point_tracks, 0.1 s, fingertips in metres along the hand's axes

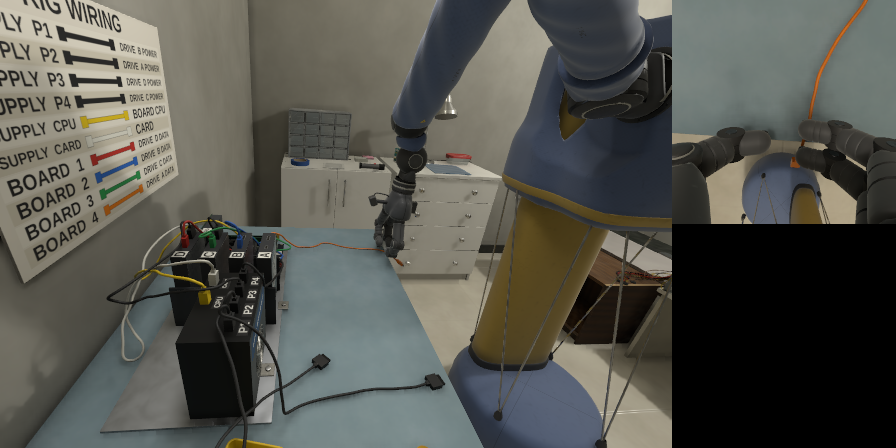R 142 74 856, -19 91 38, -11 -40 91, 25, tips 0 -25 159, 15 23 160, -15 23 160. Base. Camera 1231, 7 -91 -41
0: (395.6, 210.1, 0.811)
1: (386.7, 252.7, 0.836)
2: (382.6, 245.1, 0.877)
3 thumb: (0.000, -0.025, 0.159)
4 index: (0.015, 0.023, 0.160)
5 middle: (-0.015, 0.023, 0.160)
base: (0.000, 0.000, 0.000)

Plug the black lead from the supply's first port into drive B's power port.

0: (404.0, 215.6, 0.834)
1: (392.4, 256.6, 0.857)
2: (388.1, 248.9, 0.898)
